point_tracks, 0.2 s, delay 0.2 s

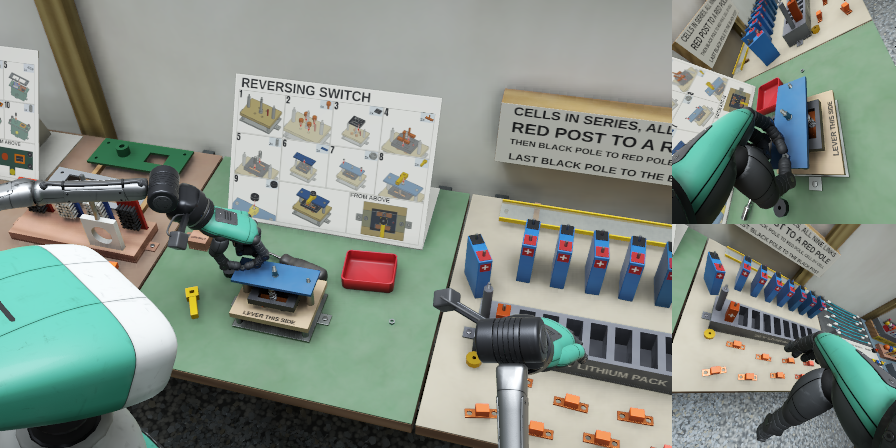R 261 205 1007, 5 72 69, 68 -53 50, 96, tips 15 -12 123, 21 106 124, 4 106 125, -13 107 122, -28 104 102. L -165 81 1343, 5 73 68, -99 14 -7, 0, tips 17 -35 106, 20 -55 108, 7 -45 63, -10 -43 56, -22 -42 51. Base. Camera 1926, -5 -72 -69
0: (540.7, 318.6, 0.925)
1: (503.8, 402.6, 0.978)
2: (551.3, 348.4, 1.037)
3: (0.015, -0.012, 0.123)
4: (0.021, 0.106, 0.124)
5: (0.004, 0.106, 0.125)
6: (-0.013, 0.107, 0.122)
7: (-0.028, 0.104, 0.102)
10: (233.6, 218.8, 1.262)
11: (237.8, 268.6, 1.343)
12: (249.0, 267.0, 1.344)
13: (0.017, -0.035, 0.106)
14: (0.020, -0.055, 0.108)
15: (0.007, -0.045, 0.063)
16: (-0.010, -0.043, 0.056)
17: (-0.022, -0.042, 0.051)
base: (0.000, 0.000, 0.000)

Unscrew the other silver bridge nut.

0: (540.9, 318.8, 0.925)
1: (504.1, 402.8, 0.978)
2: (551.6, 348.6, 1.037)
10: (233.4, 219.6, 1.262)
11: (239.3, 271.7, 1.339)
12: (246.8, 265.0, 1.350)
13: (0.019, -0.043, 0.102)
14: (0.020, -0.047, 0.104)
15: (0.007, -0.045, 0.064)
17: (-0.021, -0.041, 0.052)
